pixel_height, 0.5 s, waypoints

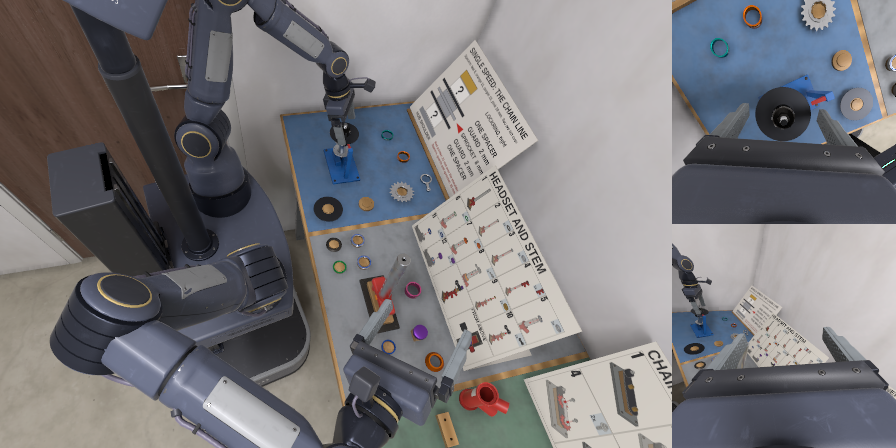R 173 539 157, 57 10 82, 76 -43 -48, 110. L 107 843 819, 27 96 -8, -28 0 -96, 99. Base. Camera 995, 8 86 50, 100 -9 0

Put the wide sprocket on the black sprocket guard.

R422324456 L368133173505532510500 B500500500
